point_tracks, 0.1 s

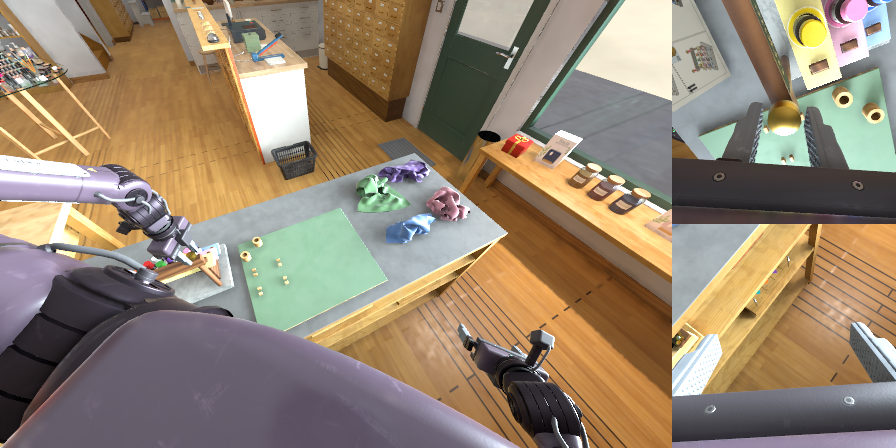R 368 283 543, 26 0 96, 91 32 -25, 110. L -437 94 671, 0 61 79, 3 -79 61, 35. Base. Camera 835, 0 -61 -79
0: (511.7, 371.2, 0.427)
1: (458.9, 328.0, 0.559)
2: (517.1, 352.2, 0.526)
10: (164.9, 230.9, 0.576)
11: (193.0, 246.4, 0.688)
12: (185.0, 262.6, 0.654)
base: (0.000, 0.000, 0.000)

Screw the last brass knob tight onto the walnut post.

10: (164.6, 230.9, 0.576)
11: (188.4, 247.0, 0.687)
12: (189.4, 261.7, 0.656)
